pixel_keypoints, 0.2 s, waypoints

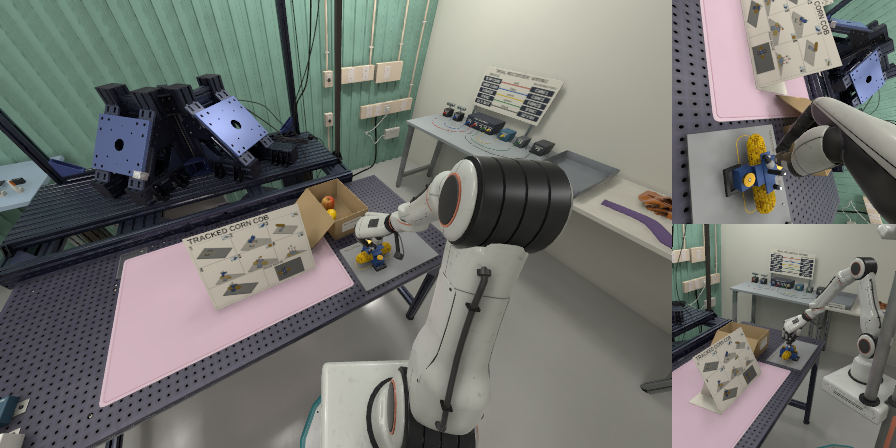R 136 84 917, 15 45 88, -94 -22 27, 0, tips 19 57 176, 24 74 179, 9 62 100, -14 58 88, -30 57 80. Base. Camera 848, 0 -71 -70

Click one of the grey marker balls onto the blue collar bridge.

R531511500534530500530528500t502503500i500497500m500501499r500500499l500500499 B500500500
